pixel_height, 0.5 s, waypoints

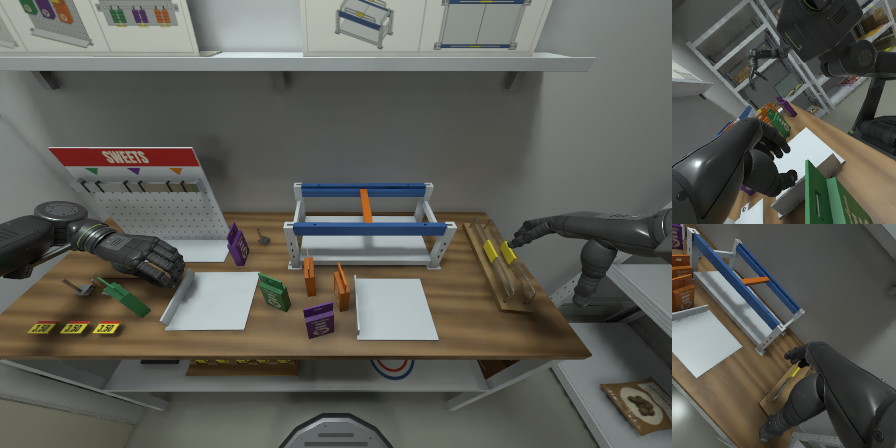R 349 307 223, 0 100 0, -26 0 97, 96, tips 15 -12 123, 21 106 124, 4 106 125, -13 107 122, -28 104 102. L -382 438 278, 43 90 -10, -88 44 19, 26, tips 15 -26 125, 21 -67 125, 4 -67 125, -13 -68 121, -27 -70 110. Base. Head 0 37. Camera 521, 0 68 73, 100 0 0

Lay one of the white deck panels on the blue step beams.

R545267214 L171289051500501500499t500500500m500499500r500499500l500499500 B500500500 E500500
